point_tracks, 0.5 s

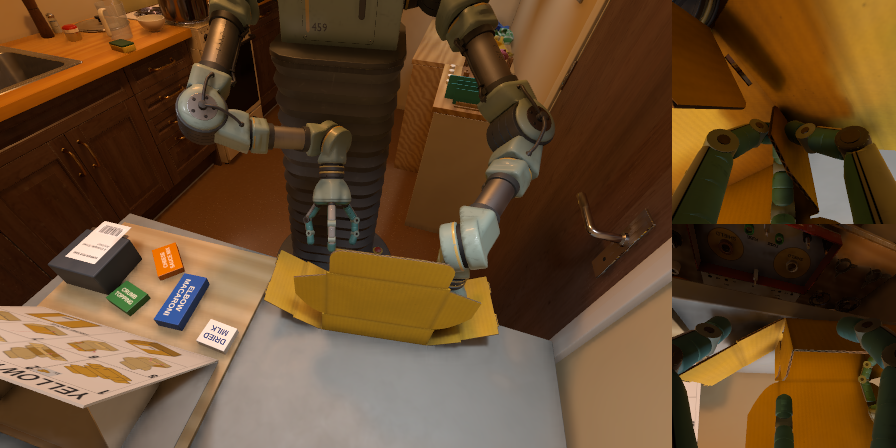R -11 42 763, 0 100 10, 87 5 -48, 102, tips 0 -59 147, 51 30 147, -51 30 147. L 195 203 675, -5 71 70, 98 18 -12, 0, tips 0 9 143, 5 -4 143, -5 -4 142. Base. Camera 649, 3 -69 -72
0: (330.8, 190.3, 0.751)
1: (309.6, 238.3, 0.793)
2: (353.4, 242.3, 0.734)
3: (0.000, -0.059, 0.147)
4: (0.051, 0.030, 0.147)
5: (-0.051, 0.030, 0.147)
10: (442.1, 285.9, 0.591)
11: (431.0, 319.2, 0.674)
12: (421.6, 317.2, 0.676)
13: (0.000, 0.009, 0.143)
14: (0.005, -0.004, 0.143)
15: (-0.005, -0.004, 0.142)
base: (0.000, 0.000, 0.000)

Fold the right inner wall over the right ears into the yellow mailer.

0: (306.9, 186.4, 0.736)
1: (291.1, 234.7, 0.787)
2: (328.5, 239.0, 0.727)
3: (0.000, -0.055, 0.147)
4: (0.047, 0.027, 0.147)
5: (-0.047, 0.028, 0.147)
10: (440.6, 289.5, 0.599)
11: (433.0, 321.1, 0.683)
12: (417.9, 317.9, 0.687)
13: (0.000, -0.008, 0.133)
14: (-0.016, 0.009, 0.126)
15: (0.015, 0.008, 0.125)
